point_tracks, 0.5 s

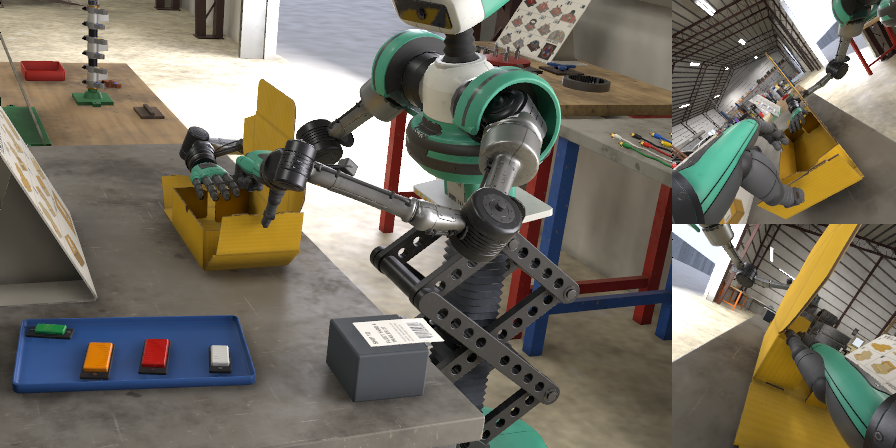R -224 -13 1988, 24 96 -17, 25 -23 -94, 28, tips 53 105 74, 27 143 97, 4 153 102, -17 145 97, -40 122 84. L -131 -41 1673, -28 65 71, 28 76 -59, 66, tips 15 -2 125, 23 -83 126, 6 -82 125, -10 -40 66, -21 -39 59. Base. Camera 688, 9 -94 -34
0: (213.5, 161.3, 2.008)
1: (224.4, 219.2, 2.010)
2: (227.7, 213.7, 1.965)
3: (0.053, 0.105, 0.074)
4: (0.027, 0.143, 0.097)
5: (0.004, 0.153, 0.102)
6: (-0.017, 0.145, 0.097)
7: (-0.040, 0.122, 0.084)
10: (275.5, 150.2, 1.588)
11: (265.2, 217.9, 1.647)
12: (253.6, 181.0, 1.698)
13: (0.015, -0.002, 0.125)
14: (0.023, -0.083, 0.126)
15: (0.006, -0.082, 0.125)
16: (-0.010, -0.040, 0.066)
17: (-0.021, -0.039, 0.059)
base: (0.000, 0.000, 0.000)

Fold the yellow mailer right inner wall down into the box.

0: (212.0, 168.3, 2.010)
1: (224.3, 226.0, 2.016)
2: (227.5, 220.8, 1.968)
3: (0.050, 0.103, 0.078)
6: (-0.017, 0.144, 0.098)
7: (-0.041, 0.121, 0.086)
10: (292.6, 208.5, 1.516)
11: (275.3, 259.8, 1.602)
12: (268.1, 223.4, 1.629)
13: (0.015, -0.016, 0.125)
14: (0.023, -0.077, 0.125)
15: (0.006, -0.077, 0.125)
16: (-0.010, -0.040, 0.067)
17: (-0.021, -0.039, 0.060)
